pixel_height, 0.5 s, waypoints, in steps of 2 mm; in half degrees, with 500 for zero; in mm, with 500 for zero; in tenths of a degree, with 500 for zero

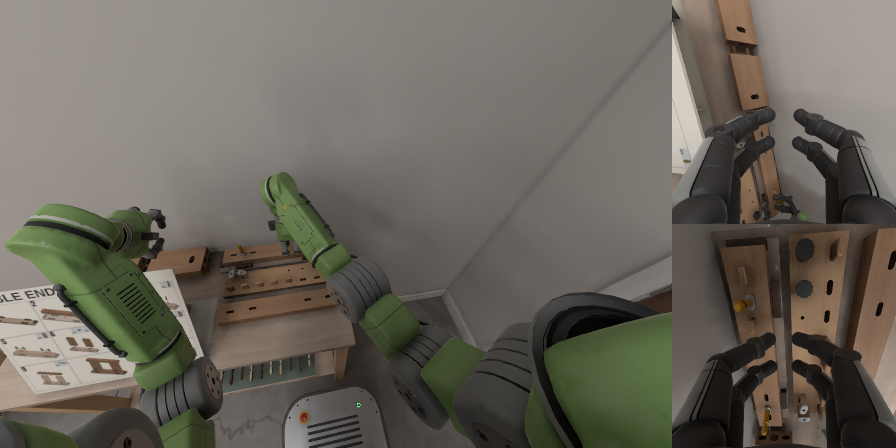R -146 620 441, -2 100 2, 14 2 -99, 17, tips 19 -16 147, 18 16 146, -18 16 147, -18 -16 147. L -434 411 332, -35 71 61, 7 -63 77, 19, tips 19 18 146, 18 -18 146, -18 -18 146, -18 18 146. Base. Camera 1591, 0 75 66, 100 0 0

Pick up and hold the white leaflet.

R292246486498498503501i500499500m500500500r500500500 L150232590499501500500i500500500m500500500r500500500 B500500500
